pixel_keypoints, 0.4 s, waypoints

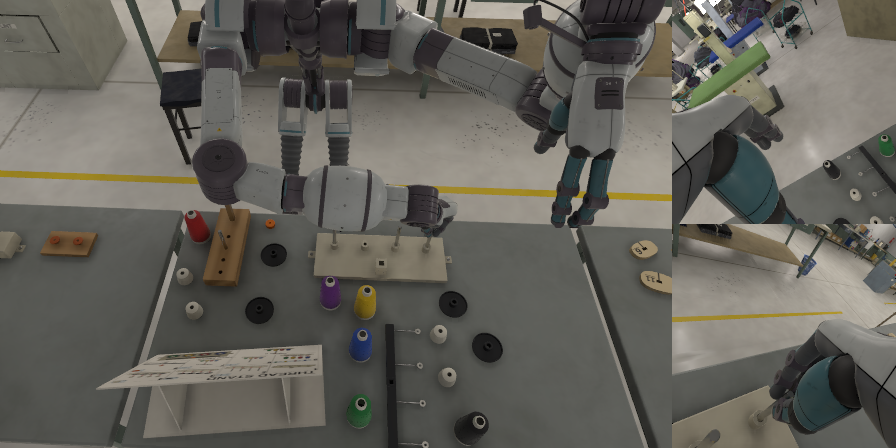R 262 18 1178, -1 58 82, 80 -49 35, 0, tips 22 50 153, 34 69 154, 9 67 154. L 327 -68 642, -1 58 82, 5 -82 58, 119, tips 21 14 152, 30 -130 154, 6 -130 154. Base. Camera 1850, 0 -58 -81

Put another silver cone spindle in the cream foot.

R602468500587515496599502504t500485500i499513500m500514500 B500500500
